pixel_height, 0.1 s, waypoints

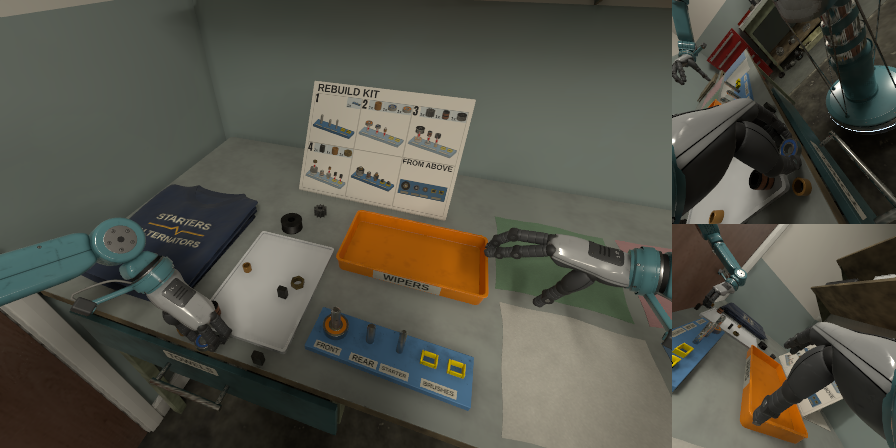R 295 406 336, -49 82 31, -69 -57 44, 96, tips 15 -12 123, 21 106 124, 4 106 125. L -237 531 293, 0 100 0, -94 0 33, 28, tips 15 -25 124, 21 -67 125, 4 -67 125. Base. Head 20 41. Camera 546, 0 66 75, 100 0 0

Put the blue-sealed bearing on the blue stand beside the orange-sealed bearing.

R516274139500501500500t500500500i500500500 L202337019500499500485t501488498i500508498m500505498 B500501500 E501500
